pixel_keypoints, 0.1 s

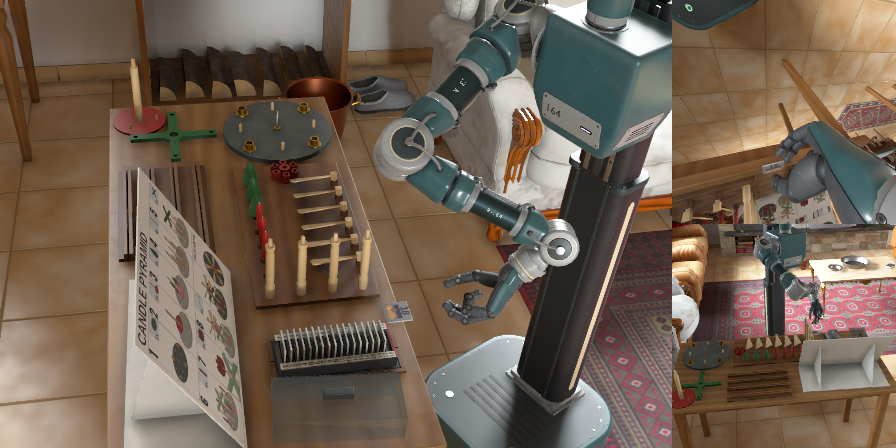R 216 133 1631, -95 -1 31, 2 100 9, 24, tips 15 27 124, 24 66 125, 6 66 125, -10 40 66, -22 39 60. Base. Camera 1155, 5 -78 -63

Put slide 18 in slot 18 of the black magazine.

R672600514608591500609620504t500500500i500500501r500500501l500500500 B500500500
